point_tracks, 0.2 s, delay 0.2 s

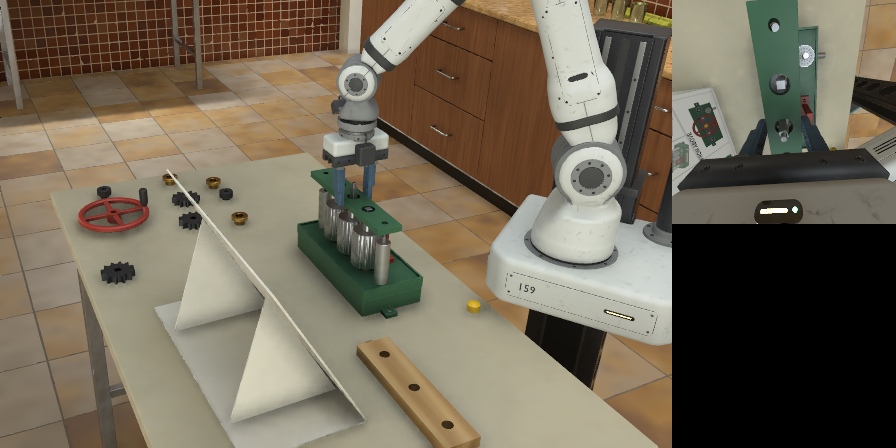R 32 -53 1403, -3 88 47, 89 -19 42, 48. Base. Camera 776, 4 -88 -47
0: (355.5, 133.7, 1.347)
1: (336.2, 197.6, 1.389)
2: (368.4, 191.3, 1.417)
base: (0.000, 0.000, 0.000)

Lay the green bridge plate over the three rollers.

0: (356.0, 136.5, 1.349)
1: (339.2, 199.7, 1.393)
2: (366.5, 194.4, 1.417)
